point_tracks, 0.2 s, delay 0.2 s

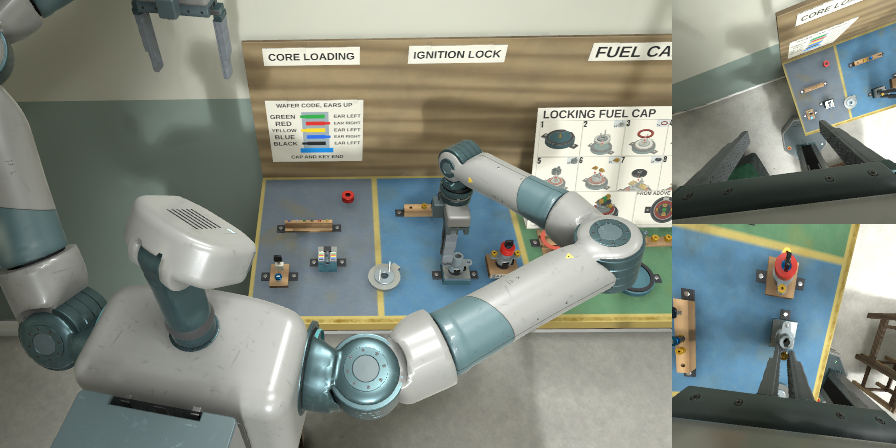R 252 68 1329, 2 74 67, -1 67 -74, 13. L -272 -297 1105, 2 66 75, 98 13 -14, 128. Base. Camera 1133, -2 -66 -75
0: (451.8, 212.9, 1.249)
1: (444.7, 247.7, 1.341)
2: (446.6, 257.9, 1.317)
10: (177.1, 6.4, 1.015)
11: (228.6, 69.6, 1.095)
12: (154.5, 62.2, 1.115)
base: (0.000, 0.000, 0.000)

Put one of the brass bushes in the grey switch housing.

0: (450.7, 214.7, 1.260)
1: (444.4, 252.2, 1.345)
2: (445.6, 258.3, 1.330)
10: (176.8, 6.5, 1.014)
11: (228.5, 69.6, 1.094)
12: (154.3, 62.3, 1.115)
